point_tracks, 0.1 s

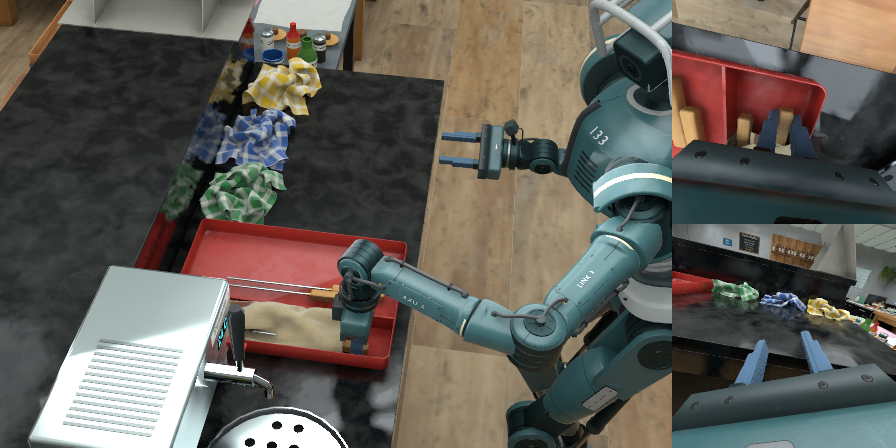R 238 -164 2165, -99 -10 11, 13 -91 39, 47. L 39 217 1760, -1 74 67, -19 66 -73, 17. Base. Camera 1359, 1 -74 -67
0: (500.6, 152.1, 2.151)
1: (443.5, 161.0, 2.152)
2: (446.3, 133.7, 2.178)
10: (358.8, 299.3, 1.679)
11: (355.4, 354.1, 1.746)
12: (359.1, 338.3, 1.774)
base: (0.000, 0.000, 0.000)

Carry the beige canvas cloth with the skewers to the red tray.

0: (500.6, 152.1, 2.151)
1: (443.4, 161.1, 2.152)
2: (446.2, 133.8, 2.178)
10: (357.6, 295.1, 1.674)
11: (356.1, 349.5, 1.743)
12: (359.3, 335.6, 1.766)
